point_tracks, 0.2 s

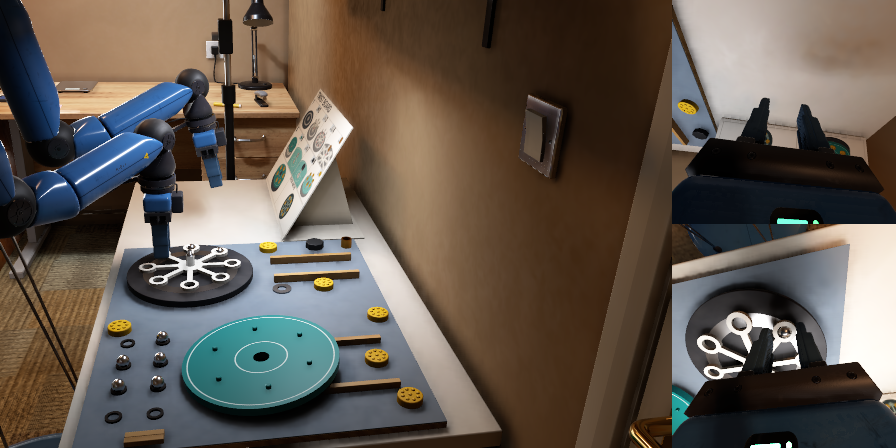R -347 46 1275, -4 92 39, -18 -40 90, 34. L -286 -108 1516, 16 89 42, -18 -39 90, 40. Base. Camera 1388, 4 -92 -39
0: (156.9, 189.7, 1.228)
1: (160.2, 252.0, 1.251)
2: (161.9, 240.4, 1.299)
10: (202.2, 129.1, 1.465)
11: (214.5, 173.3, 1.543)
12: (214.7, 181.7, 1.488)
base: (0.000, 0.000, 0.000)

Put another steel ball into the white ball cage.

0: (156.5, 186.7, 1.212)
1: (159.8, 249.9, 1.235)
2: (161.5, 238.2, 1.284)
10: (202.2, 129.0, 1.465)
11: (214.5, 173.3, 1.543)
12: (214.6, 181.7, 1.488)
